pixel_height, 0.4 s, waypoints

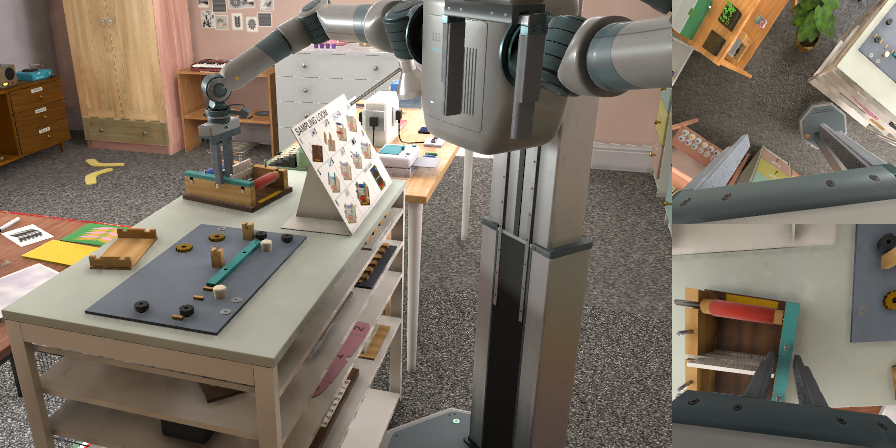R -335 612 1856, 0 100 0, -50 0 -87, 34. L 183 202 839, 0 100 0, -45 0 89, 128. Base. Camera 698, -1 38 92, 100 2 0

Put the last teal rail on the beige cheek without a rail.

R223165126500513500500 L484115496500500500500 B500500500
